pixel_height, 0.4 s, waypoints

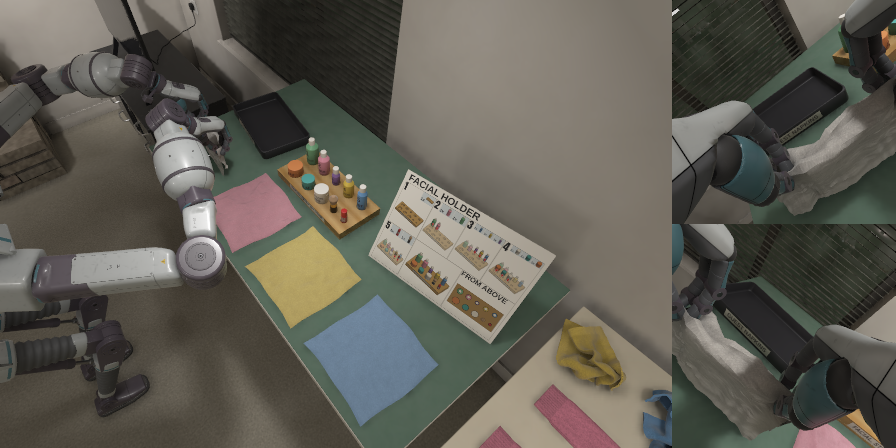R -409 933 1029, 5 100 4, 69 -6 72, 0, tips 24 55 152, 30 74 153, 6 62 154. L -515 933 1187, 4 100 3, -90 5 -44, 0, tips 23 -55 152, 31 -73 153, 6 -67 154. Base. Camera 1054, -1 80 60, 100 1 0

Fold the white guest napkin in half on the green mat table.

R221136160502498497500t501526488i499488495m501490495 L197107160503498496500t502475488i499513495m500510495 B500500500
